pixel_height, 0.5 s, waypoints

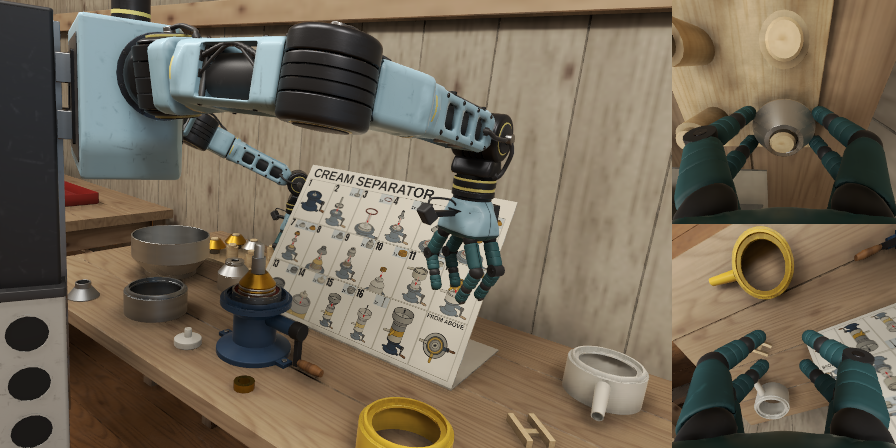R 204 243 715, 0 100 0, -49 -1 87, 37, tips 19 -26 132, 19 27 131, -19 26 131, -19 -25 131. L -86 435 1402, 0 100 0, 60 0 80, 57, tips 19 37 131, 19 -37 131, -19 -37 132, -19 37 131. Base. Camera 473, 2 22 97, 100 -9 0

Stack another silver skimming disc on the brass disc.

R457285230t500500500i500500500m500500500r500500500 L292253053500500500480t500487498i500518497m500519497r500481497 B500500500
